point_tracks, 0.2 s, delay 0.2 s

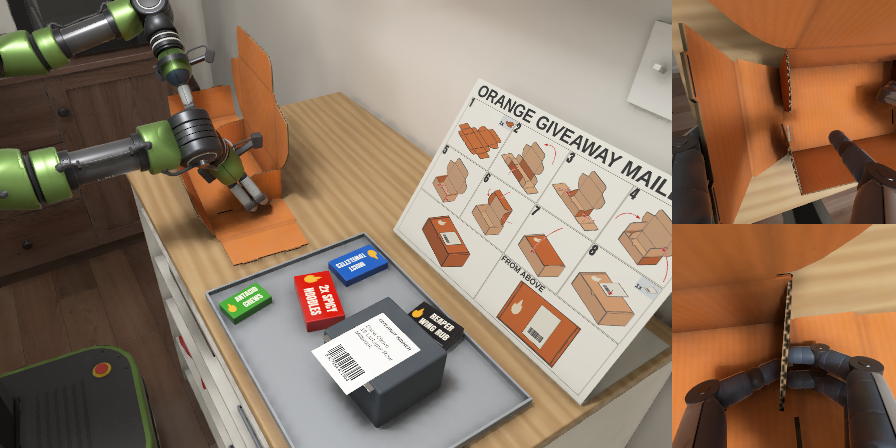R -151 -46 1062, 46 57 68, 40 55 -73, 0, tips 0 -7 128, 12 11 130, -12 8 125. L -291 -225 1162, 29 79 54, 22 50 -84, 102, tips 0 59 146, 12 -60 147, -12 -60 147. Base. Camera 624, 1 -79 -62
0: (221.0, 159.5, 0.980)
1: (256.2, 196.9, 1.069)
2: (259.2, 202.2, 1.054)
3: (0.000, -0.007, 0.128)
4: (0.012, 0.011, 0.130)
5: (-0.012, 0.008, 0.125)
10: (174.0, 64.5, 1.096)
11: (199.4, 127.6, 1.110)
12: (198.7, 108.6, 1.213)
13: (0.000, 0.059, 0.146)
14: (0.012, -0.060, 0.147)
15: (-0.012, -0.060, 0.147)
base: (0.000, 0.000, 0.000)

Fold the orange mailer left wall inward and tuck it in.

0: (221.3, 167.9, 0.990)
1: (255.8, 204.2, 1.080)
2: (258.8, 209.6, 1.065)
3: (0.000, -0.003, 0.126)
4: (0.012, 0.005, 0.128)
5: (-0.012, 0.006, 0.129)
10: (168.2, 69.0, 1.075)
11: (194.2, 133.5, 1.098)
12: (197.9, 109.3, 1.194)
14: (0.012, -0.057, 0.147)
15: (-0.012, -0.058, 0.147)
